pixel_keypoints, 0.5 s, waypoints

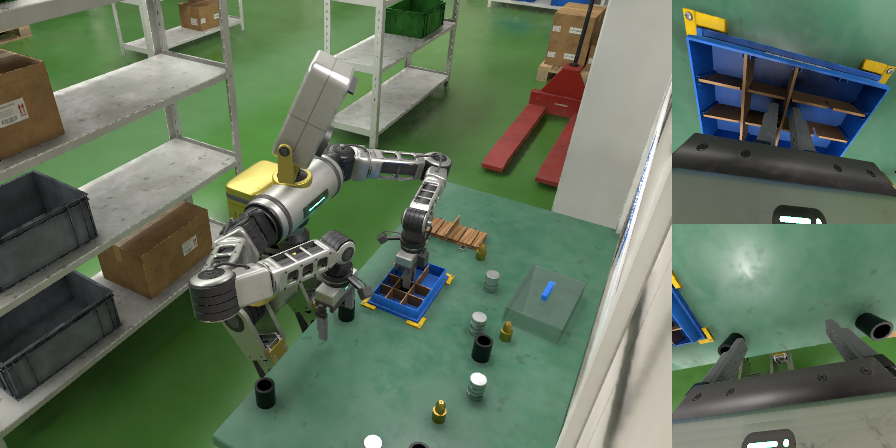R 1 221 1295, -1 82 57, -51 49 -71, 110. L 205 162 1571, -1 82 57, 51 -48 71, 17. Base. Camera 1059, 1 -82 -57

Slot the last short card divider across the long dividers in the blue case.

R500581500 L576520490576565492569578488 B500500500
